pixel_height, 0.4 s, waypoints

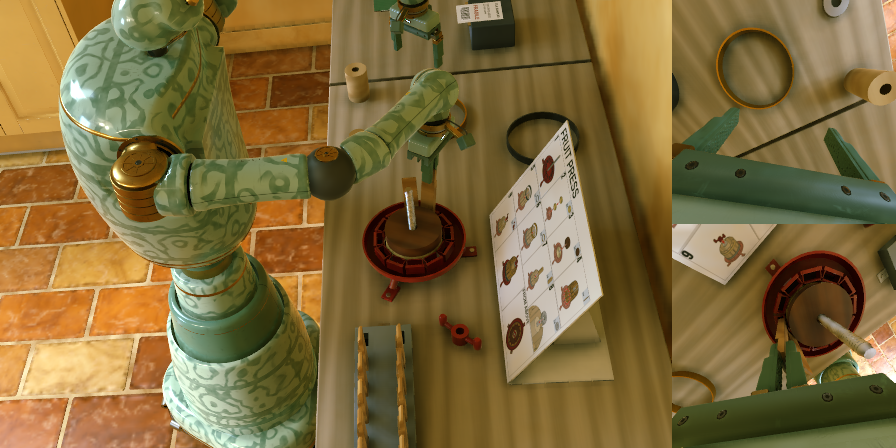R 11 1314 1292, -11 99 -6, -51 -11 -85, 7. L 12 1337 1714, 0 100 0, -74 0 67, 110. Base. Camera 1489, -10 74 67, 99 13 0

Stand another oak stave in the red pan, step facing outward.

R430175171501500501493 L417052152
